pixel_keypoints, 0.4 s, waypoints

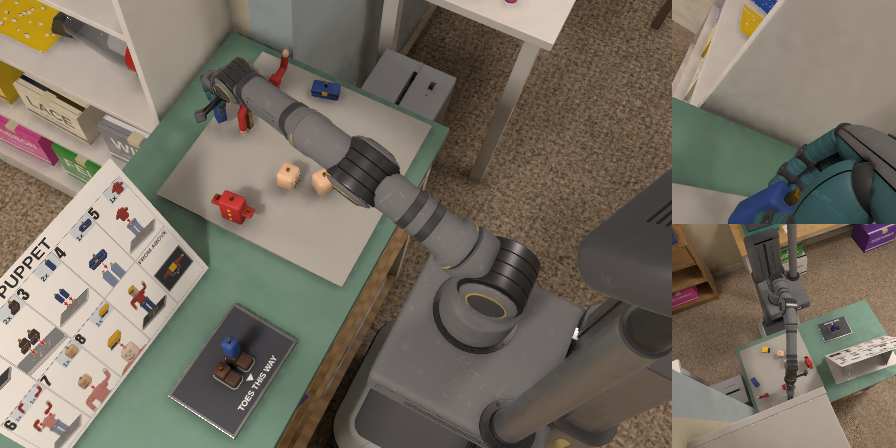R -239 -240 1363, -4 44 90, -50 -78 37, 16, tips 13 25 104, 17 53 105, 4 54 105. Base. Camera 1198, 3 -45 -89

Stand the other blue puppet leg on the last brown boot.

R370306429381370437375358433t501513496i501490497m499495498 B500500500
